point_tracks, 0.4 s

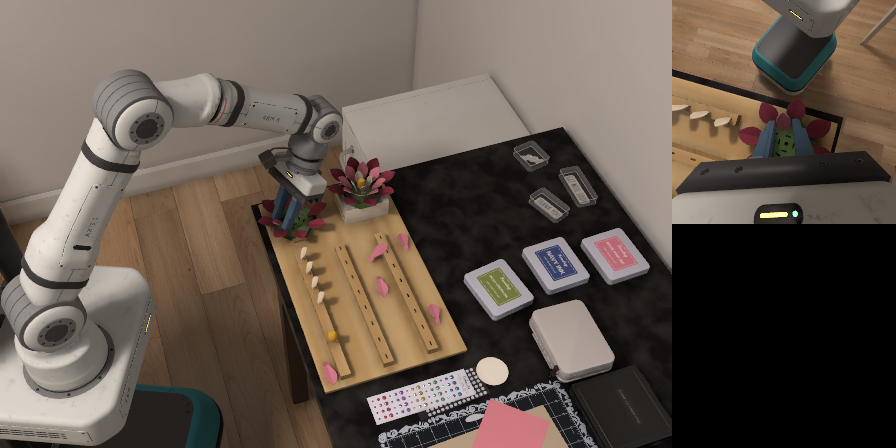R -103 -12 1600, -32 79 53, -63 -59 51, 23. Base. Camera 1258, -2 -65 -76
0: (300.5, 165.9, 1.537)
1: (288.8, 223.6, 1.589)
2: (275.5, 210.6, 1.611)
base: (0.000, 0.000, 0.000)

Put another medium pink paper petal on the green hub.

0: (301.3, 163.2, 1.530)
1: (291.5, 223.1, 1.579)
2: (274.4, 206.4, 1.607)
